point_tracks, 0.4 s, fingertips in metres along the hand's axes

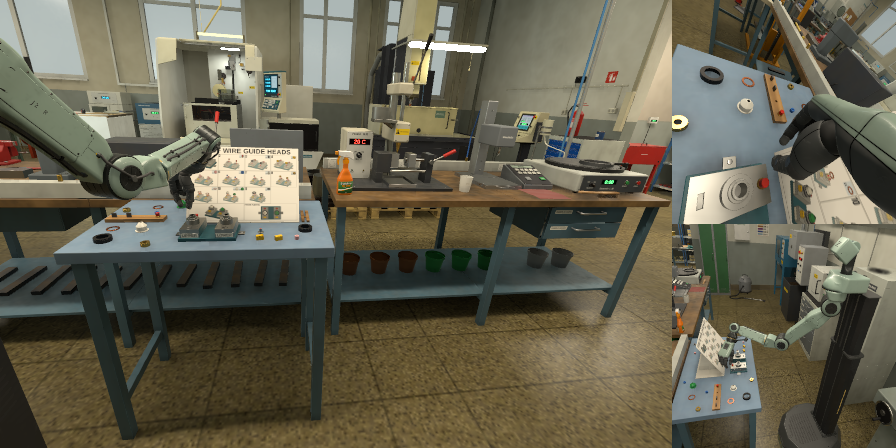R -538 -74 1120, -4 93 37, -88 -21 42, 10, tips 19 36 148, 21 77 150, 8 53 89, -13 49 79. Base. Camera 1320, 5 -93 -37
0: (178.7, 168.6, 1.076)
1: (186.2, 203.0, 1.114)
2: (180.5, 201.5, 1.126)
3 thumb: (0.019, 0.036, 0.148)
4 index: (0.021, 0.077, 0.150)
5 middle: (0.008, 0.053, 0.089)
6 ring: (-0.013, 0.049, 0.079)
base: (0.000, 0.000, 0.000)

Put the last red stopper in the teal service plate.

0: (160.7, 169.5, 1.113)
1: (168.5, 202.7, 1.151)
2: (163.2, 201.3, 1.164)
3 thumb: (0.020, 0.036, 0.148)
4 index: (0.020, 0.077, 0.150)
